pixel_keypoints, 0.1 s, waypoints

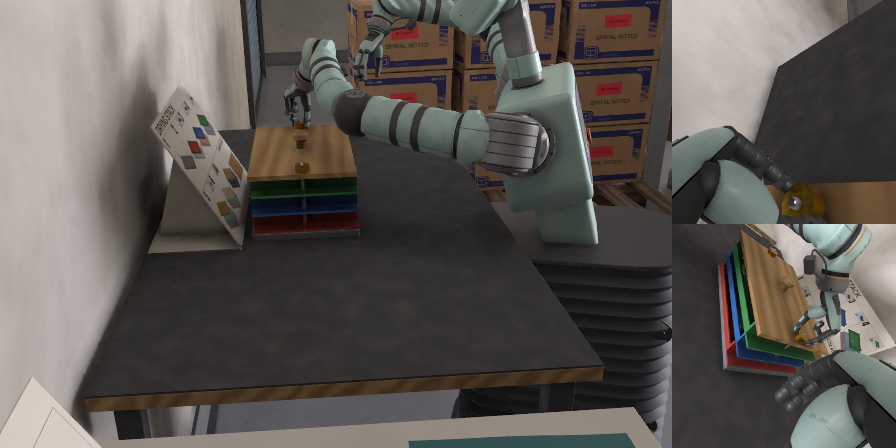R 92 -398 1936, 3 92 39, -67 31 -68, 45, tips 13 11 105, 17 68 105, 3 68 105. L -96 -251 1791, 1 92 40, 70 27 -66, 17, tips 18 -14 105, 13 -50 106, 5 -38 53. Base. Camera 1444, -3 -92 -39

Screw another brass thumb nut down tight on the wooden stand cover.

R533209500541274502524280499t500499500i500500500m500500500 L459276501464350503459347498t492485497i503517494m500500500 B501500500
